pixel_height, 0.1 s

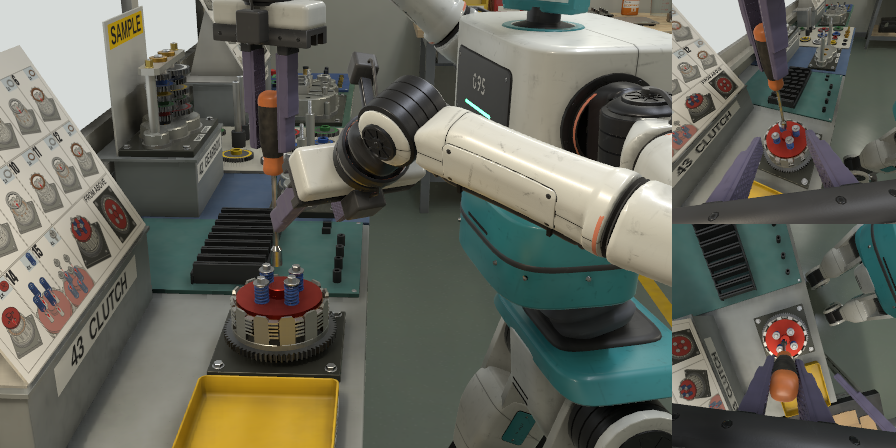R -78 265 943, 0 100 0, 88 0 -48, 29. L -29 325 844, -34 60 72, 91 0 42, 65. Base. Camera 549, 0 37 93, 100 0 0

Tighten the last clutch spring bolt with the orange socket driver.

R274139284500457500471 L310213224
